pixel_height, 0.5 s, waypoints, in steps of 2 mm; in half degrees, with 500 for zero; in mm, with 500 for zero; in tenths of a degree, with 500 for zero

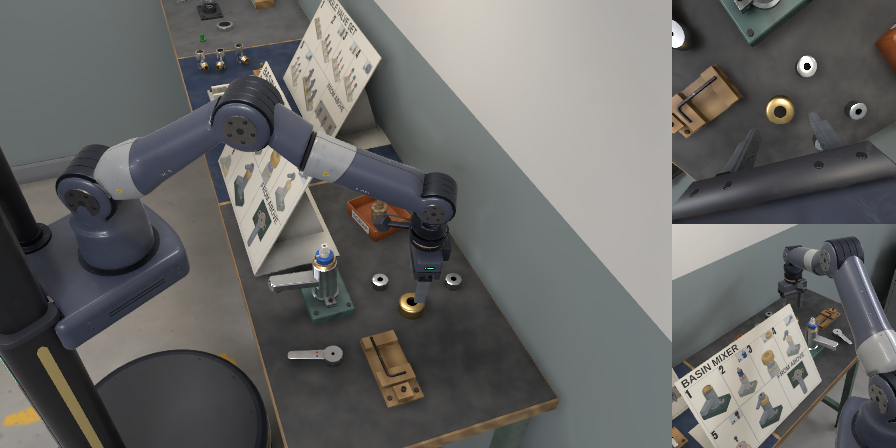R 154 905 787, -4 100 6, -2 -6 100, 70. Base. Camera 1870, 0 69 72, 100 1 0

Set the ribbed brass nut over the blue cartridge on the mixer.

R414292464495474494500 B500500500
